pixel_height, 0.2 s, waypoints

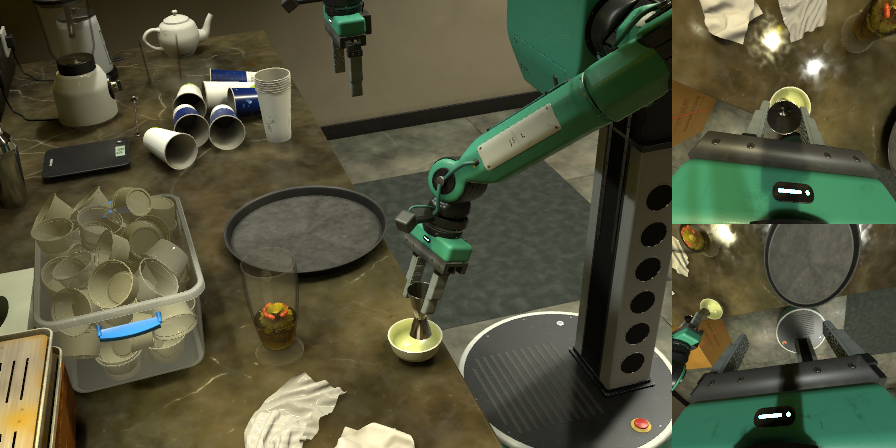R -14 534 1370, 0 100 0, -24 0 97, 110. L 83 790 1043, -31 94 -17, -48 0 88, 42. Camera 922, -3 52 85, 100 7 0

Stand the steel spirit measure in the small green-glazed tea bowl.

R347076388500500500500 L413293130501509500490
